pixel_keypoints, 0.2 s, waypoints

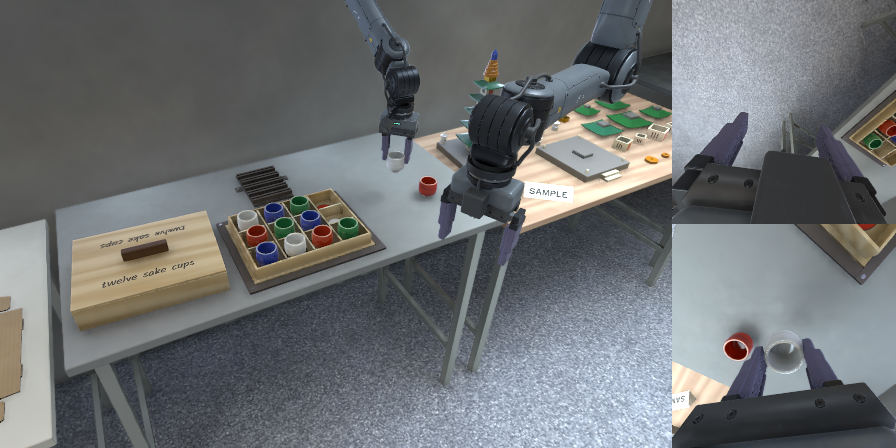R 164 -185 1314, 0 79 61, -95 -19 25, 49. L 225 29 786, 0 79 61, -78 -38 50, 94. Base. Camera 770, 0 -79 -61

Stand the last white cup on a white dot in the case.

R536354455546420458524414456 L650431501 B500500500
